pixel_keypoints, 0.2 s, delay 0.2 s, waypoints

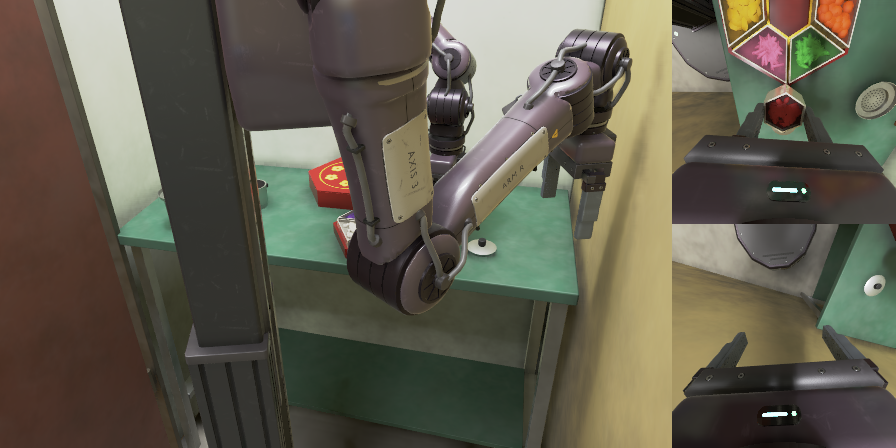R 324 -22 788, 5 86 50, -5 -50 87, 110. L 217 -38 1127, 6 86 50, 37 -49 79, 55. Base. Camera 642, -5 -86 -50

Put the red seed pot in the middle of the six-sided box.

R740355499747510499709445499 L560384531564453526555476532 B500500500
